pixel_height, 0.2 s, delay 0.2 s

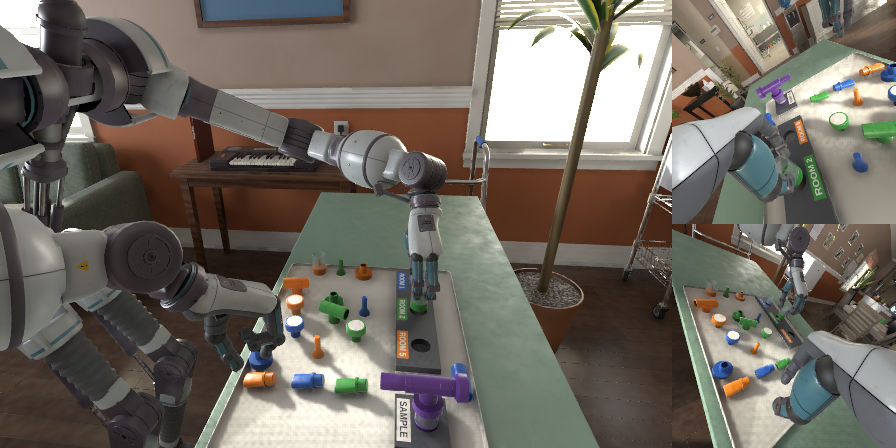R -145 444 469, 1 100 1, 89 -1 46, 12, tips 21 35 153, 23 81 155, 9 54 93. L 166 497 723, 0 100 -1, -3 1 100, 29, tips 21 -34 153, 29 -82 155, 5 -85 154. Base. Camera 592, -1 43 90, 100 3 0

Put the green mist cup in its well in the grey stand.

R250353148500500500501i500500500m500500499 L418285092500500500485t501487497i500509498m500504499 B500500500
